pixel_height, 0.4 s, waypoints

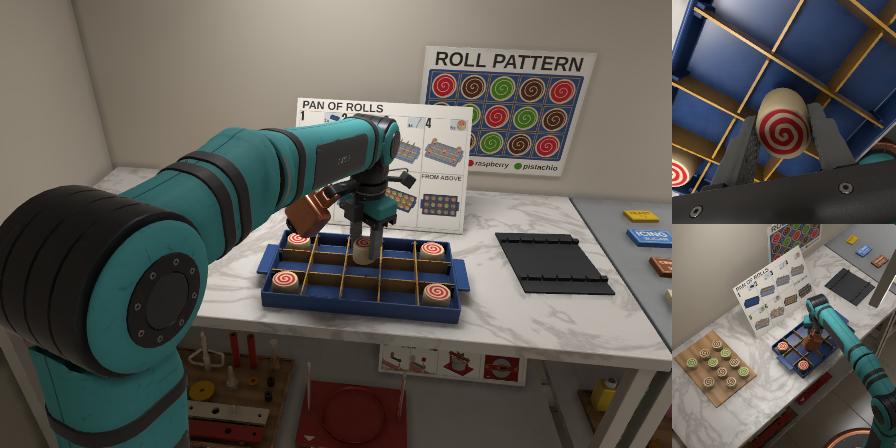R 68 520 767, 0 100 0, 63 0 -78, 42. Base. Camera 599, 1 52 85, 100 -2 0

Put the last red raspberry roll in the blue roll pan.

R363253064500500500498 B500500500
